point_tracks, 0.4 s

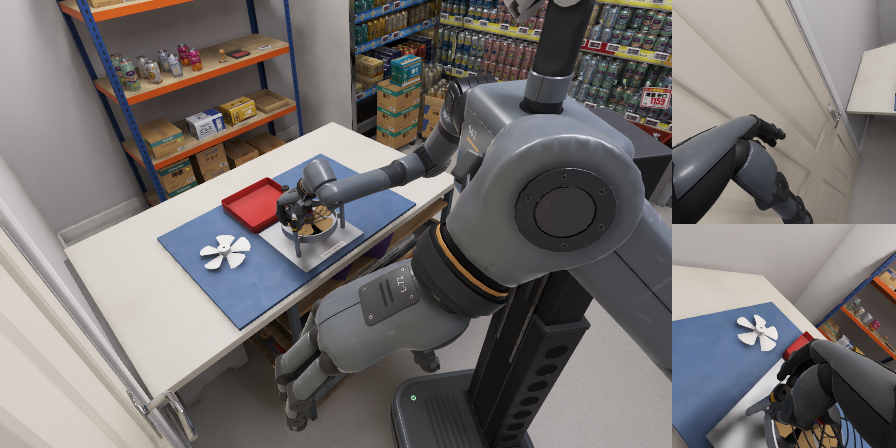R -130 -3 1217, 5 77 63, -83 -31 45, 31, tips 17 23 123, 26 70 124, 6 71 124, -13 40 67. L 24 129 357, 5 76 65, 99 -12 6, 96, tips 17 13 122, 29 -106 123, 6 -107 125, -18 -107 121. Base. Camera 946, -5 -76 -65
0: (286.8, 189.0, 1.141)
1: (298.6, 224.5, 1.206)
2: (285.4, 219.2, 1.229)
3: (0.017, 0.023, 0.123)
4: (0.026, 0.070, 0.124)
5: (0.006, 0.071, 0.124)
6: (-0.013, 0.040, 0.067)
10: (360.9, 277.6, 0.279)
11: (426.4, 359.5, 0.361)
12: (296.9, 378.3, 0.354)
13: (0.017, 0.013, 0.122)
14: (0.029, -0.106, 0.123)
15: (0.006, -0.107, 0.125)
16: (-0.018, -0.107, 0.121)
base: (0.000, 0.000, 0.000)

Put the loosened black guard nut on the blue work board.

0: (286.5, 189.0, 1.140)
1: (294.2, 225.4, 1.203)
2: (289.4, 217.7, 1.232)
3: (0.017, 0.027, 0.123)
4: (0.026, 0.066, 0.124)
5: (0.006, 0.064, 0.124)
10: (360.3, 277.6, 0.280)
11: (425.9, 359.4, 0.361)
12: (296.5, 378.1, 0.354)
